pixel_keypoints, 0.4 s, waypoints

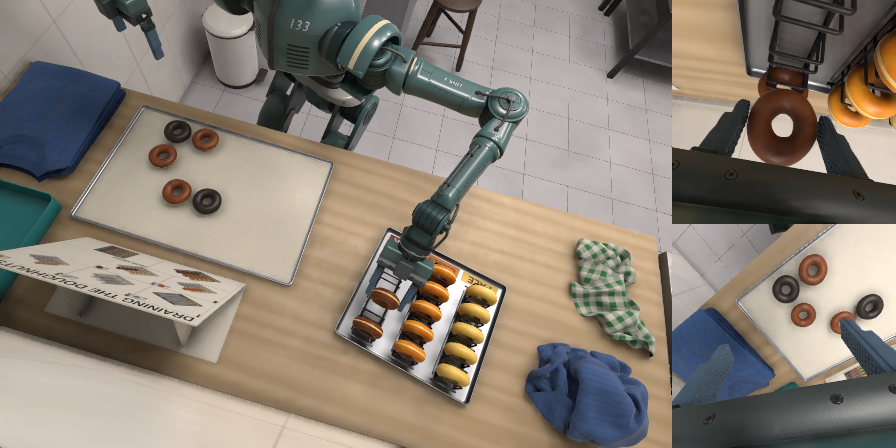R -426 -400 834, -9 41 91, 78 60 -19, 110. L 111 163 861, -39 84 39, 88 46 -12, 69. Base. Camera 1738, 9 -41 -91

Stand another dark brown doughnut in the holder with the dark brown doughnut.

R280145500 L572543507564621507532595506 B500500500
